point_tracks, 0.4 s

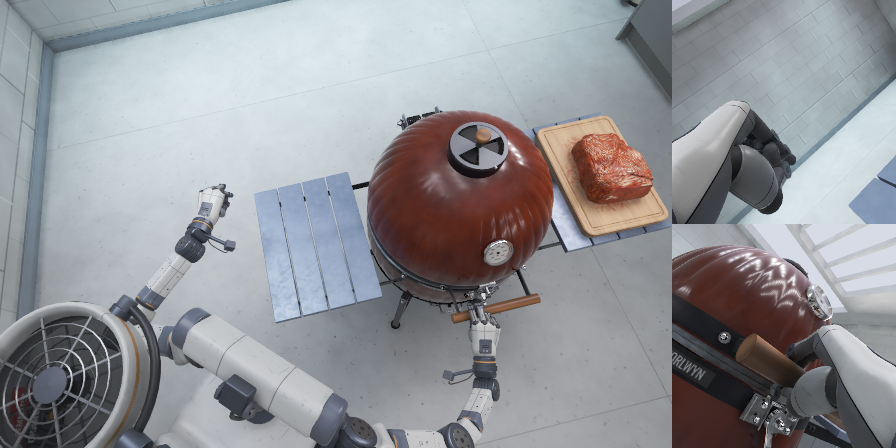R 406 252 1213, 6 -63 78, -4 -78 -62, 0, tips 15 39 123, 24 55 125, 6 54 123, -10 43 56, -22 42 50. L -322 -86 1235, 21 -29 93, -12 94 32, 0, tips 21 -44 80, 18 -46 124, 6 -44 74, -10 -40 66, -22 -38 60. Camera 2108, -7 -40 -91
0: (480.5, 342.3, 1.119)
1: (471.1, 310.1, 1.219)
2: (472.2, 305.7, 1.206)
3: (0.015, 0.039, 0.123)
4: (0.024, 0.055, 0.125)
5: (0.006, 0.054, 0.123)
6: (-0.010, 0.043, 0.056)
7: (-0.022, 0.042, 0.050)
10: (209.1, 204.5, 1.123)
11: (228.6, 197.7, 1.238)
12: (228.8, 191.3, 1.232)
13: (0.021, -0.044, 0.080)
14: (0.018, -0.046, 0.124)
15: (0.006, -0.044, 0.074)
16: (-0.010, -0.040, 0.066)
17: (-0.022, -0.038, 0.060)

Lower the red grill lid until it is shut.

3: (0.015, 0.049, 0.120)
4: (0.022, 0.045, 0.121)
5: (0.006, 0.053, 0.123)
6: (-0.011, 0.042, 0.056)
7: (-0.021, 0.042, 0.051)
10: (209.2, 204.5, 1.123)
11: (228.7, 197.7, 1.238)
12: (228.9, 191.3, 1.232)
14: (0.017, -0.047, 0.125)
16: (-0.010, -0.040, 0.067)
